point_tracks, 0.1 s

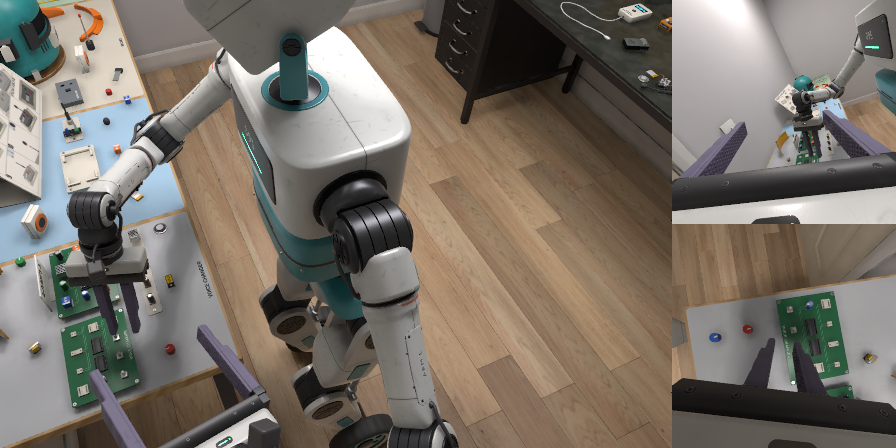R -404 194 1070, 1 84 54, -99 6 -9, 30. L -221 165 685, -65 -56 52, 73 -26 63, 128. Base. Camera 1814, 2 -62 -78
0: (109.6, 274.8, 1.005)
1: (137.0, 323.6, 1.072)
2: (110.1, 325.6, 1.067)
10: (205.7, 432.0, 0.623)
11: (207.0, 334.7, 0.731)
12: (93.5, 384.9, 0.638)
base: (0.000, 0.000, 0.000)

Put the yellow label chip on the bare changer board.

0: (122.2, 253.7, 1.035)
1: (151.0, 300.1, 1.106)
2: (124.8, 304.7, 1.098)
10: (206.0, 431.6, 0.623)
11: (207.0, 334.5, 0.731)
12: (93.6, 384.9, 0.638)
